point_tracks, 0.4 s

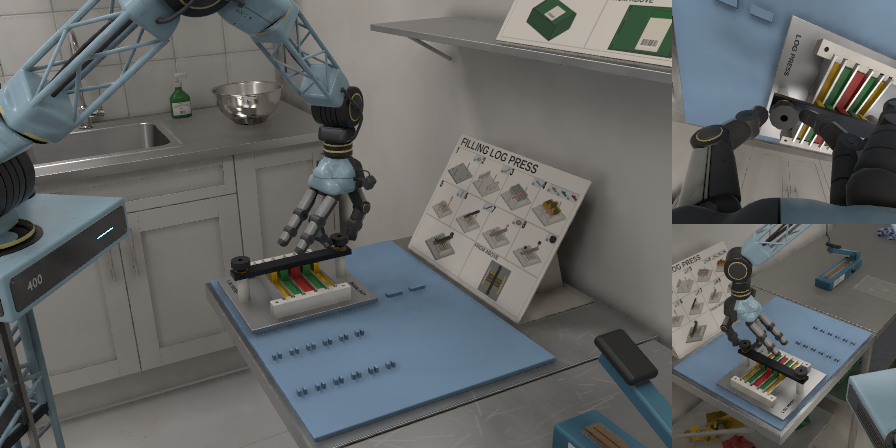R 7 23 1463, 1 93 36, -77 24 -59, 42, tips 0 -34 176, 30 125 157, 0 31 178, -30 123 158. Camera 1489, -4 -93 -37
0: (337.5, 180.0, 1.419)
1: (349.2, 230.2, 1.481)
2: (326.9, 237.5, 1.444)
3: (0.000, -0.034, 0.176)
4: (0.030, 0.125, 0.157)
5: (0.000, 0.031, 0.178)
6: (-0.030, 0.123, 0.158)

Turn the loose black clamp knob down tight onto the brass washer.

0: (336.9, 180.0, 1.420)
1: (345.1, 231.3, 1.476)
2: (330.4, 236.4, 1.450)
3: (0.000, -0.027, 0.175)
4: (0.030, 0.123, 0.158)
5: (0.000, 0.024, 0.177)
6: (-0.030, 0.124, 0.157)
